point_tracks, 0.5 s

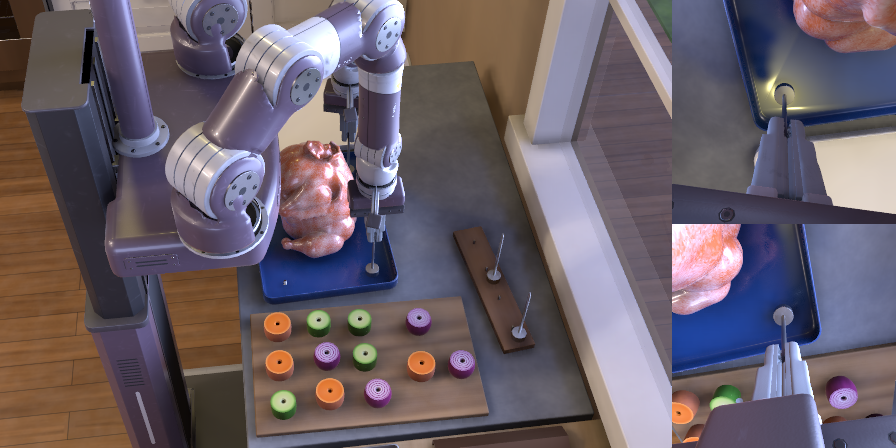R 70 15 1660, 0 65 76, 99 -9 7, 4. L 26 -184 1837, 0 65 76, -98 -13 12, 4. Base. Camera 2195, 0 -65 -76
0: (375.1, 186.7, 1.569)
1: (366.8, 231.8, 1.659)
2: (379.5, 230.7, 1.660)
10: (348.4, 87.5, 1.746)
11: (342.2, 131.6, 1.839)
12: (353.8, 133.1, 1.836)
base: (0.000, 0.000, 0.000)

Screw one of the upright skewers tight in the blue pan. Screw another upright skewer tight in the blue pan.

0: (374.9, 186.6, 1.568)
1: (369.8, 227.6, 1.665)
2: (376.3, 234.7, 1.654)
10: (348.1, 88.1, 1.745)
11: (346.1, 129.4, 1.843)
12: (348.9, 136.1, 1.830)
